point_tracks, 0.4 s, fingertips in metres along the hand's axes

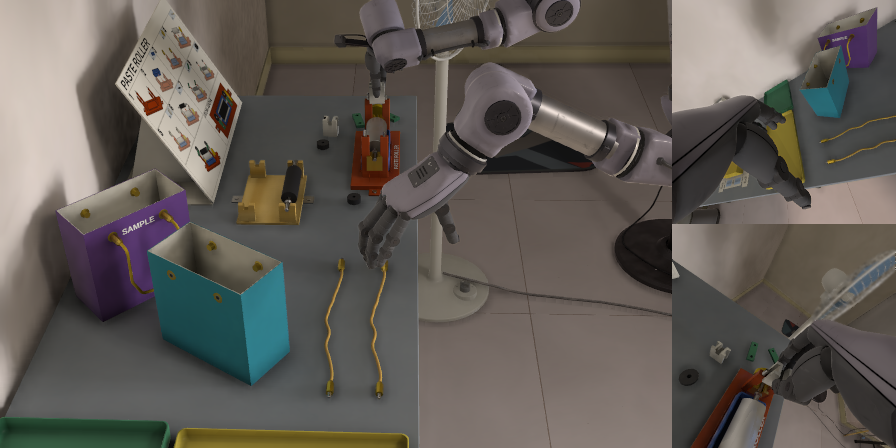R 85 -284 1993, 2 81 59, 10 -59 80, 14, tips 15 32 124, 22 60 125, 5 61 125, -12 42 56, -28 40 51. L 99 24 1280, 3 82 57, 98 -14 14, 96, tips 15 12 123, 26 -105 124, 5 -106 125, -16 -106 122, -40 -102 103. Base. Camera 1041, -3 -82 -57
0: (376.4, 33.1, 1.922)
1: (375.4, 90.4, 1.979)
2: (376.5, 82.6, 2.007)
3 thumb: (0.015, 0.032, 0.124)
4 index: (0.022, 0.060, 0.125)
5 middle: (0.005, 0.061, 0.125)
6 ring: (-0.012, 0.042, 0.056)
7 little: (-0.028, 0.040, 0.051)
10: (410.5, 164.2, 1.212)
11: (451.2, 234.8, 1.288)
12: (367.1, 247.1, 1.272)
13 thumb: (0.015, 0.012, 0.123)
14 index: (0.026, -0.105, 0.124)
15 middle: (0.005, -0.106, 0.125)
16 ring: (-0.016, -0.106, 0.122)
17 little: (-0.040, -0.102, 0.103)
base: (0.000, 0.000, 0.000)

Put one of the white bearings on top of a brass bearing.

0: (376.6, 46.1, 1.938)
1: (375.8, 100.9, 2.001)
2: (376.5, 96.2, 2.017)
3 thumb: (0.018, 0.044, 0.121)
4 index: (0.021, 0.051, 0.122)
5 middle: (0.005, 0.057, 0.124)
